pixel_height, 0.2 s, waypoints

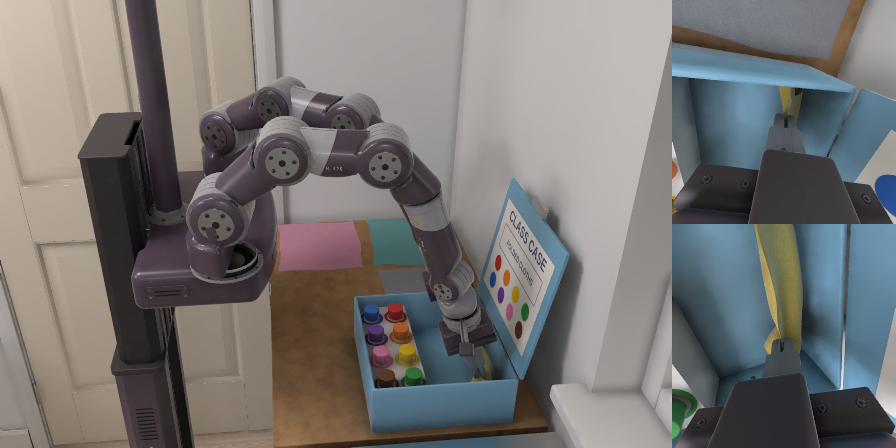R 267 923 1059, 30 95 3, 95 -30 9, 2. L 255 921 1230, 31 95 3, 95 -31 9, 2. Base. Camera 1009, 0 49 87, 100 1 0

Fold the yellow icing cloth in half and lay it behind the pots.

R470372077500500508498 L451318078499500508498 B500500500
